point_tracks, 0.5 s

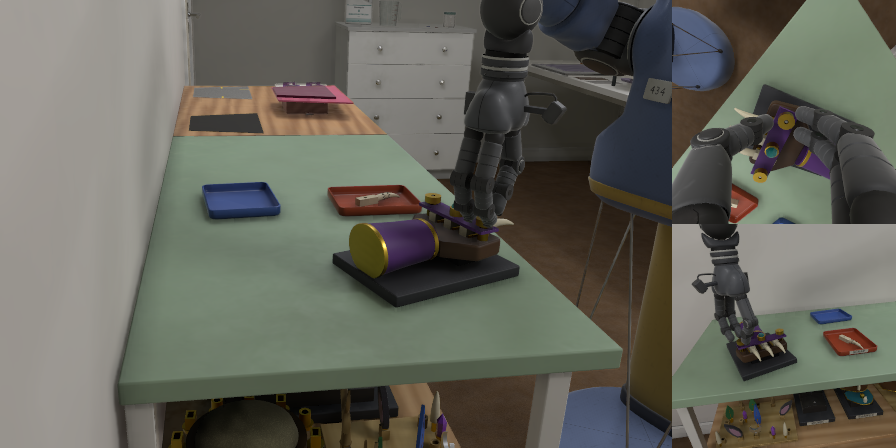R 214 -26 946, -3 94 35, -64 25 -73, 28, tips 0 -26 177, 15 24 178, -15 25 178. Camera 1225, 3 -94 -34
0: (497.4, 119.5, 0.904)
1: (495.8, 200.6, 0.963)
2: (479.5, 208.4, 0.928)
3: (0.000, -0.026, 0.177)
4: (0.015, 0.024, 0.178)
5: (-0.015, 0.025, 0.178)

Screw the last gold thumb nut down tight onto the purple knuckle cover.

0: (499.7, 102.8, 0.897)
1: (497.9, 185.5, 0.956)
2: (481.7, 192.8, 0.921)
3: (0.000, -0.025, 0.177)
5: (-0.015, 0.024, 0.178)
